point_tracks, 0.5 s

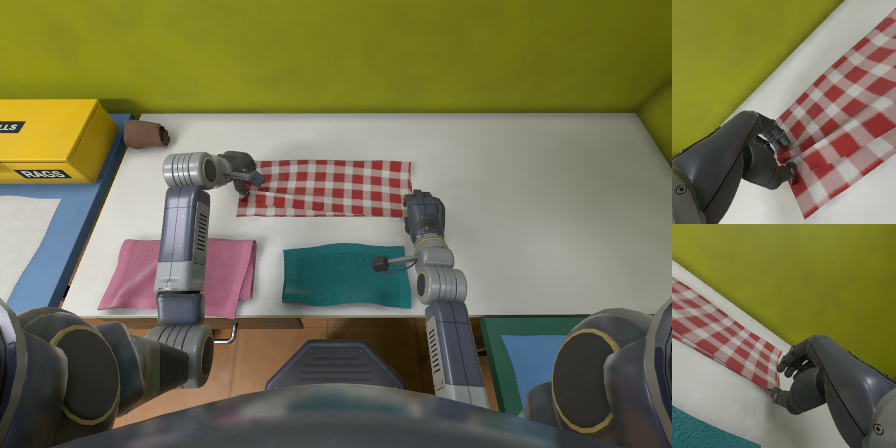R 171 -28 721, 1 -11 99, 2 -99 -11, 23, tips 15 28 124, 21 66 125, 4 66 125, -12 66 122, -28 68 109. L -219 -95 762, 0 45 89, -14 88 -45, 28, tips 15 -29 124, 21 -71 125, 4 -72 125, -12 -67 122, -28 -69 109. Base. Head 0 62. Camera 1440, 0 -47 -88
0: (421.0, 215.6, 0.601)
1: (407.0, 220.2, 0.723)
2: (407.9, 202.1, 0.718)
3: (0.015, 0.028, 0.124)
4: (0.021, 0.066, 0.125)
5: (0.004, 0.066, 0.125)
6: (-0.012, 0.066, 0.122)
7: (-0.028, 0.068, 0.109)
10: (233.0, 153.5, 0.655)
11: (244.7, 192.9, 0.751)
12: (249.9, 177.2, 0.772)
13: (0.015, -0.029, 0.124)
14: (0.021, -0.071, 0.125)
15: (0.004, -0.072, 0.125)
16: (-0.012, -0.067, 0.122)
17: (-0.028, -0.069, 0.109)
base: (0.000, 0.000, 0.000)
head: (-0.001, 1.083)

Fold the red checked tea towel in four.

0: (428.6, 203.5, 0.564)
1: (411.0, 217.4, 0.684)
2: (409.3, 198.5, 0.684)
7: (-0.029, 0.067, 0.110)
10: (231.2, 139.6, 0.624)
11: (241.7, 185.3, 0.717)
12: (251.1, 163.9, 0.745)
13: (0.015, -0.018, 0.124)
14: (0.021, -0.076, 0.125)
15: (0.004, -0.076, 0.125)
16: (-0.012, -0.077, 0.122)
17: (-0.028, -0.079, 0.109)
head: (-0.001, 1.081)
